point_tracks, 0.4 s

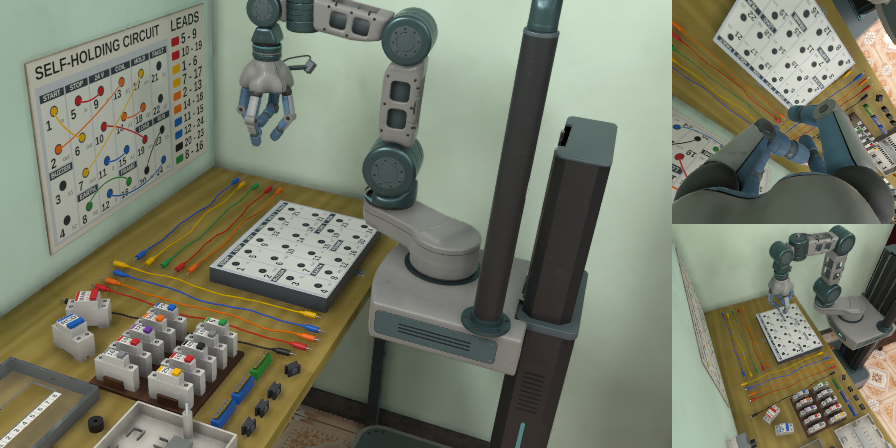R -149 -199 1594, -6 88 47, -36 42 -83, 0, tips 0 28 121, 20 0 158, 0 45 158, -20 0 158. Base. Camera 870, 6 -88 -47
0: (265.8, 75.3, 1.538)
1: (267.2, 128.6, 1.603)
2: (263.1, 131.6, 1.586)
3: (0.000, 0.028, 0.121)
4: (0.020, 0.000, 0.158)
5: (0.000, 0.045, 0.158)
6: (-0.020, 0.000, 0.158)
base: (0.000, 0.000, 0.000)

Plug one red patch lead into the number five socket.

0: (229.8, 108.8, 1.548)
1: (234.6, 160.7, 1.612)
2: (230.1, 164.0, 1.595)
4: (0.020, 0.000, 0.157)
5: (0.000, 0.046, 0.158)
6: (-0.020, 0.000, 0.157)
base: (0.000, 0.000, 0.001)
